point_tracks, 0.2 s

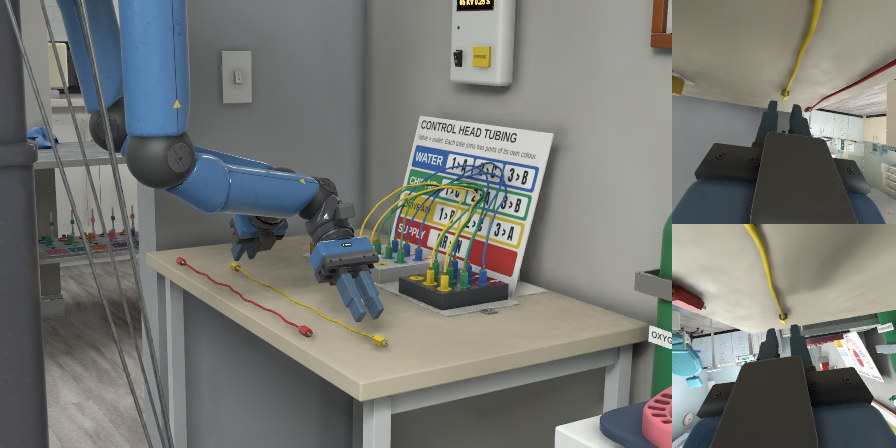R 48 133 1474, 37 78 -50, 87 -9 49, 20. L -180 53 1865, -37 52 77, -87 9 -49, 20. Base. Camera 466, 1 -98 -20
0: (337.6, 247.1, 1.535)
1: (355.0, 310.7, 1.465)
2: (377.1, 307.1, 1.484)
10: (262.2, 217.8, 1.773)
11: (233.4, 251.3, 1.855)
12: (252.2, 249.1, 1.875)
base: (0.000, 0.000, 0.000)

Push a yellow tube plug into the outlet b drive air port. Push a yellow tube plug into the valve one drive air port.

0: (342.6, 259.6, 1.524)
1: (360.4, 324.2, 1.454)
2: (382.6, 320.4, 1.474)
10: (257.7, 224.5, 1.793)
11: (229.4, 257.4, 1.875)
12: (248.1, 255.2, 1.894)
